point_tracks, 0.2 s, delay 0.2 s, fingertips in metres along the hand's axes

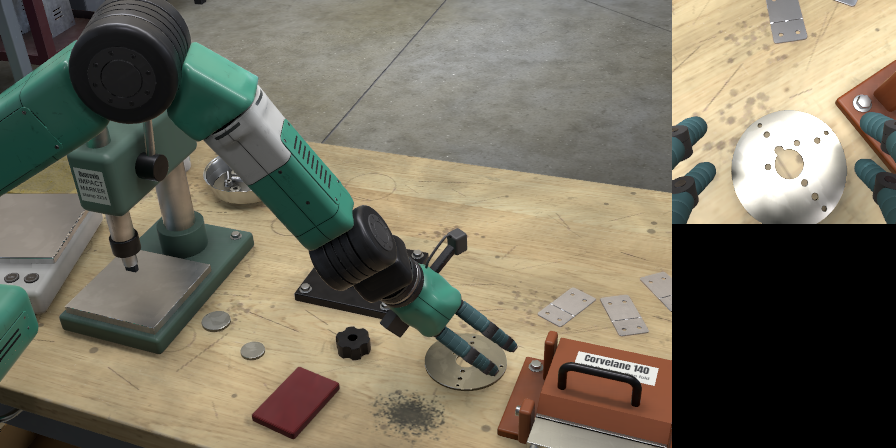R 164 134 1161, 58 43 69, 54 43 -72, 105, tips 18 -60 147, 18 60 147, -18 60 146, -18 -60 147. Camera 818, -9 -83 -55
0: (415.6, 293.4, 1.078)
1: (434.8, 305.1, 1.206)
2: (498.7, 355.7, 1.115)
3 thumb: (0.018, -0.060, 0.147)
4 index: (0.018, 0.060, 0.147)
5 middle: (-0.018, 0.060, 0.146)
6 ring: (-0.018, -0.060, 0.147)

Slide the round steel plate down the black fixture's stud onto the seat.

0: (418.2, 297.2, 1.080)
1: (437.0, 308.5, 1.208)
2: (501.0, 359.2, 1.118)
3 thumb: (0.018, -0.061, 0.147)
5 middle: (-0.018, 0.061, 0.146)
6 ring: (-0.018, -0.060, 0.146)
